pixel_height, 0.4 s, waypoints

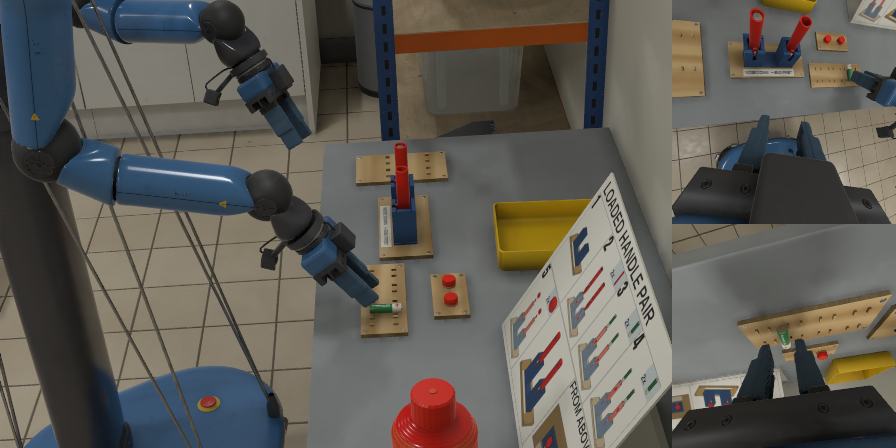R -34 1021 1383, 60 80 -2, 4 0 100, 28. L -137 895 1658, 48 82 -31, -29 -19 -94, 36. Base. Camera 1075, -4 54 84, 100 8 0

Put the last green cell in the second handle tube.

R382302027500500500500 L296135179 B500500500
